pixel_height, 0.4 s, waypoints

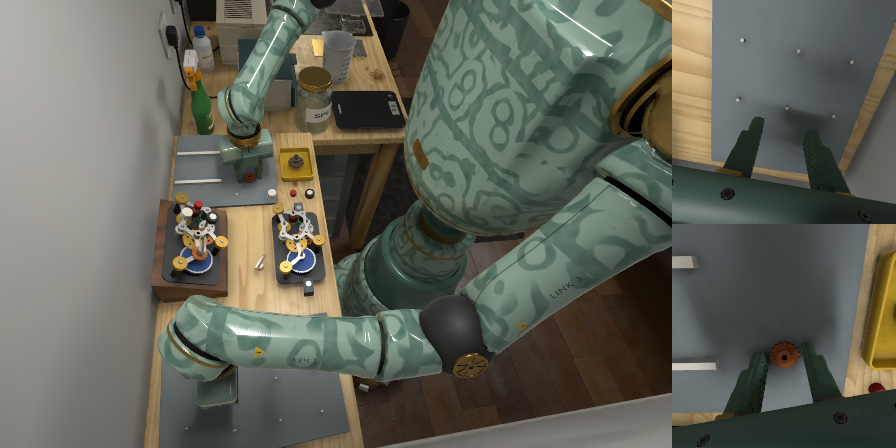R -127 710 582, -1 100 -1, 94 1 35, 35. L -96 632 115, 0 100 0, 16 0 -99, 40. Base. Camera 731, 10 84 54, 99 -12 0

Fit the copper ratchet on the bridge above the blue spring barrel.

R248174020500500500474 L227374099500501500500 B500500500
